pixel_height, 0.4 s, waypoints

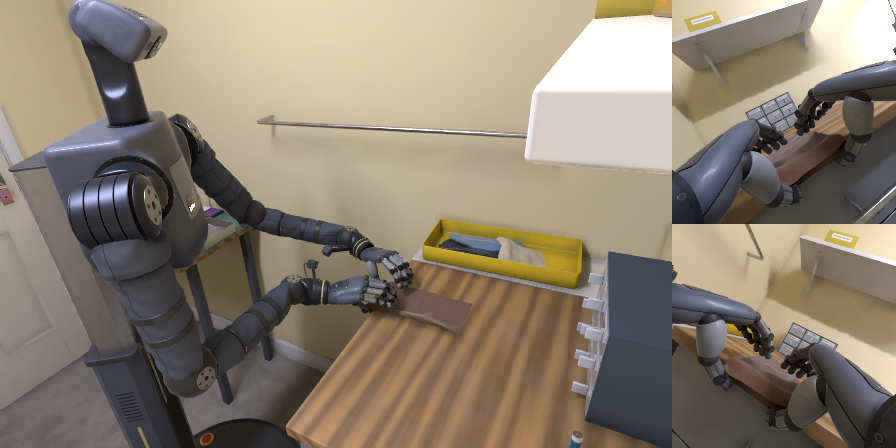R 64 624 810, 72 69 3, 68 -71 -18, 63, tips 15 8 124, 21 86 125, 4 86 125, -13 86 122, -28 89 109. L 98 624 868, 33 69 -64, -50 71 50, 64, tips 15 -7 124, 21 -86 125, 4 -86 125, -13 -87 122, -28 -89 109. Base. Camera 768, -4 44 90, 100 8 0

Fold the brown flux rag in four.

R381292174500500500501t500500500i500500500m500499500r500500500l500499500 L392278175500500500499t501499500i500500500m500500500r500500500l500500500 B500500500
